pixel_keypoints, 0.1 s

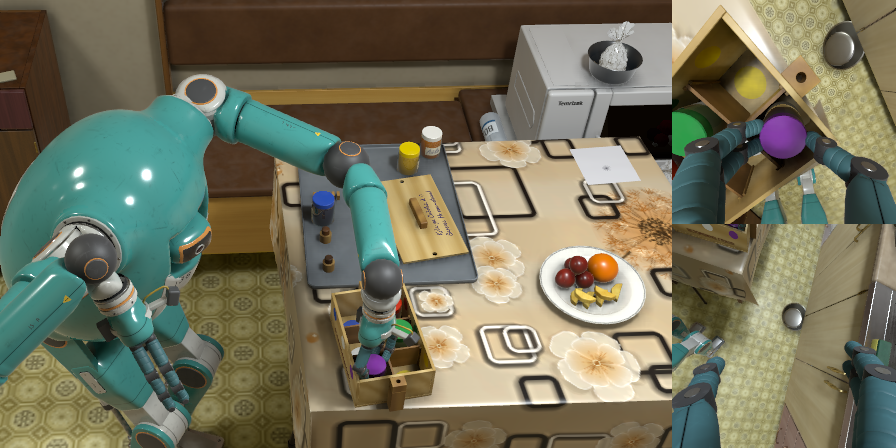R -267 228 1416, 34 76 55, 37 43 -82, 126, tips 0 -75 146, 12 74 147, -12 74 147. L 71 268 1757, -4 73 68, -54 56 -63, 42, tips 0 31 145, 12 -29 147, -12 -28 147. Base. Camera 2241, 3 -72 -70

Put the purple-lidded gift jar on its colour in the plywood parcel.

R293636500 L540645500526723499545688501t500502500i500498500m500498500 B500500500
